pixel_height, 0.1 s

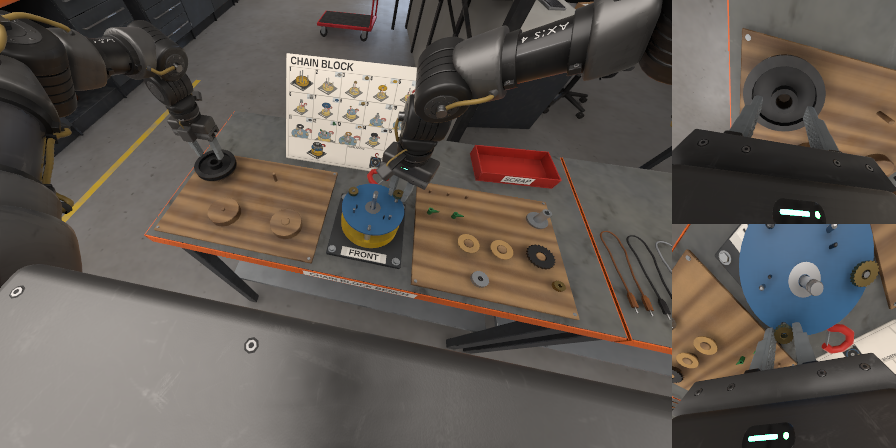R 158 469 374, 0 100 0, -81 0 59, 24. L -391 515 568, 0 100 0, 98 0 -22, 58. Base. Camera 589, 0 86 52, 100 0 0

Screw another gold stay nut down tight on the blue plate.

R397195109500499500490 L209152074 B500500500
